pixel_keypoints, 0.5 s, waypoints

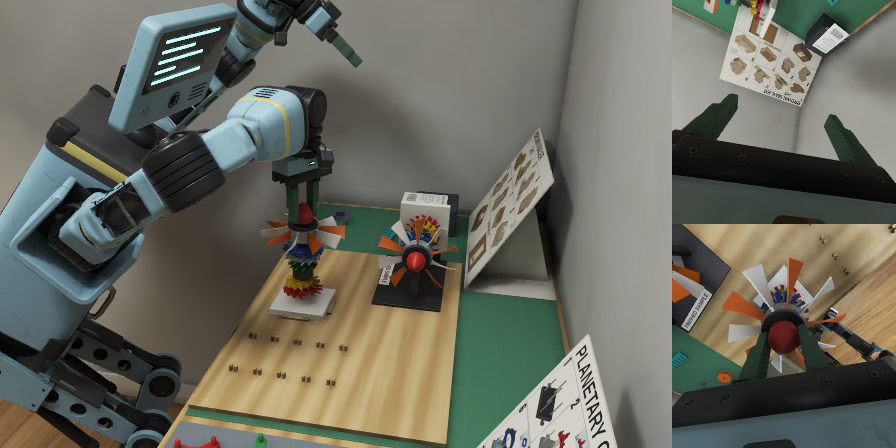R -64 -21 1301, -1 92 40, -71 27 -65, 36. L 33 -358 1440, 69 63 35, -11 -39 91, 110. Base. Camera 1503, 2 -92 -39

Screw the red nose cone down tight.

R466393500485481491448484510 L475185500 B500500500
